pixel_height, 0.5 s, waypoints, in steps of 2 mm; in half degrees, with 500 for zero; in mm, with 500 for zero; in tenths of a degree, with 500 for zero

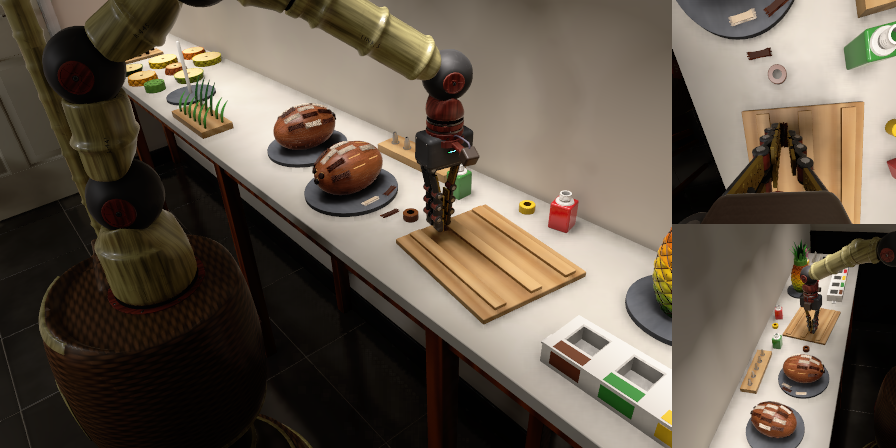R 137 602 896, -4 100 0, 91 3 40, 11. Base. Camera 1510, -6 55 83, 99 11 0

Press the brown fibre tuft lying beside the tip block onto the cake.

R421180473497548550499 B500500500
